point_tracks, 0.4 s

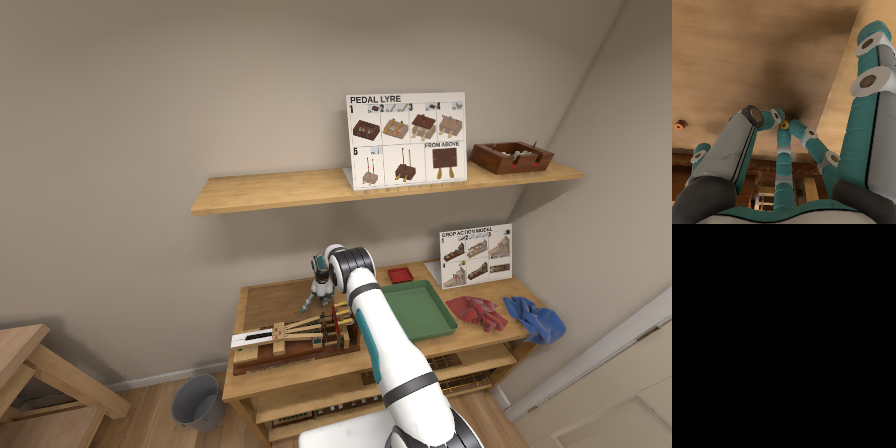R -62 367 1115, 0 81 59, 81 35 -47, 9, tips 0 -12 147, 104 -34 136, 8 11 146, -8 10 146, -104 -34 136. Base. Camera 1838, 0 -81 -59
0: (321.4, 282.6, 1.044)
1: (319.8, 297.3, 1.122)
2: (324.6, 300.3, 1.108)
3: (0.000, -0.012, 0.147)
4: (0.104, -0.034, 0.136)
5: (0.008, 0.011, 0.146)
6: (-0.008, 0.010, 0.146)
7: (-0.104, -0.034, 0.136)
base: (0.000, 0.000, 0.000)

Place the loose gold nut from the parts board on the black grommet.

0: (321.3, 280.3, 1.035)
1: (320.5, 295.7, 1.111)
2: (323.7, 297.8, 1.102)
3: (0.000, -0.007, 0.144)
4: (0.096, -0.031, 0.142)
5: (0.005, 0.007, 0.144)
6: (-0.005, 0.006, 0.144)
7: (-0.097, -0.031, 0.141)
